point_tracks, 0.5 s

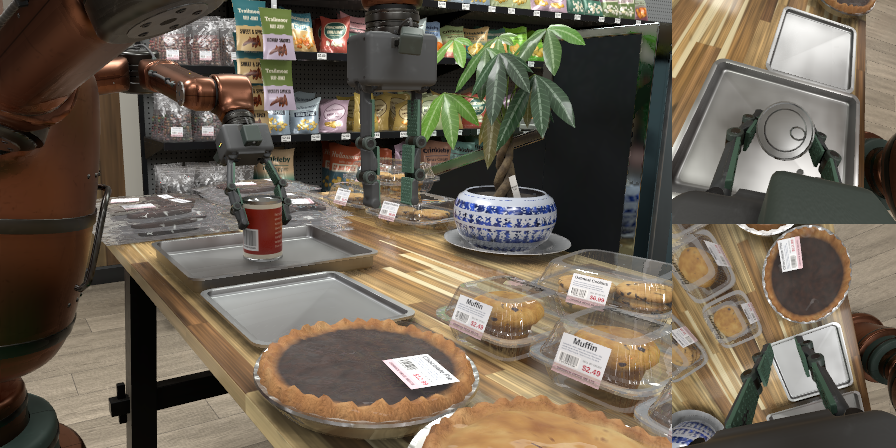R 68 -44 764, 1 98 17, -91 8 -41, 40. L -134 -16 1148, 28 91 -31, -87 10 -48, 72. Camera 319, 1 -98 -21
0: (390.6, 87.5, 0.743)
1: (411.0, 186.0, 0.776)
2: (368.3, 188.8, 0.752)
10: (247.3, 157.4, 1.186)
11: (238.9, 216.6, 1.126)
12: (285.1, 211.9, 1.170)

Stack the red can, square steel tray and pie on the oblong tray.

0: (390.5, 87.2, 0.743)
1: (410.8, 185.8, 0.776)
2: (368.1, 188.6, 0.751)
10: (247.0, 161.6, 1.188)
11: (241.0, 220.7, 1.130)
12: (282.8, 216.3, 1.170)
